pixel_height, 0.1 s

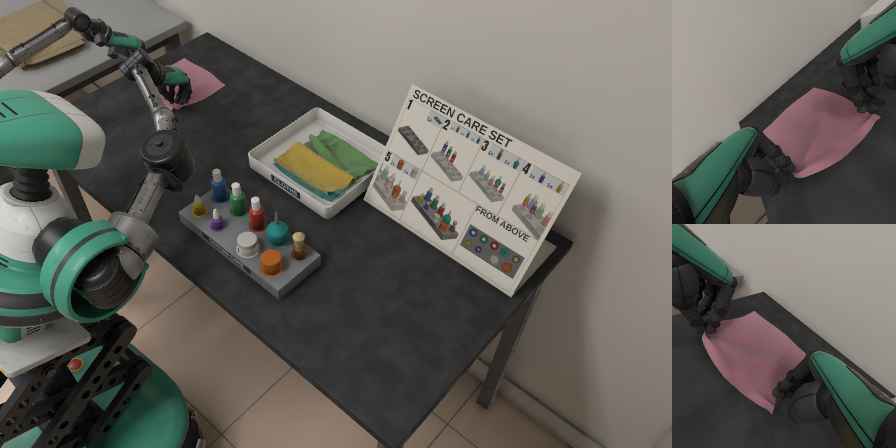R -442 1087 1419, -6 99 10, 55 -5 83, 0, tips 13 41 124, 23 50 125, 4 50 125, -12 51 122, -28 53 110. L -557 1086 1538, 10 99 -6, -83 5 -56, 0, tips 14 -41 125, 23 -51 126, 3 -50 125, -13 -47 122, -27 -49 109. Base. Camera 1124, 1 75 66, 100 -1 0

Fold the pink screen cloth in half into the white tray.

R171098033500499501514t500486500i501515501m500510500r500514501l499512500 L139071037500500500501t502487496i498508497m501504498r500499500l500499500 B500500500
